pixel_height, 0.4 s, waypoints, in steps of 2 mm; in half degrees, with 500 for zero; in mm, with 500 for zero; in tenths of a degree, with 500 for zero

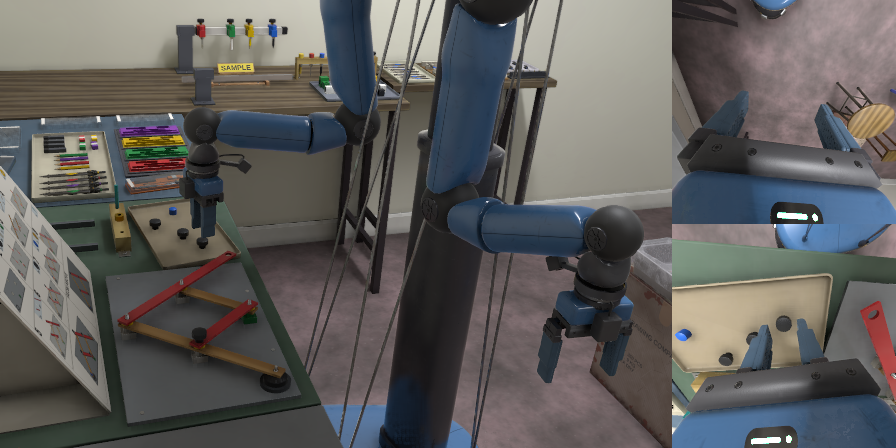R -225 750 1431, 0 100 0, 55 0 -83, 37. L 405 666 904, 0 100 0, 97 0 25, 94. Base. Camera 1604, 3 45 89, 100 -7 0

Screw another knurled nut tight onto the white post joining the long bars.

R201237414500499500500 L577367469 B500500500
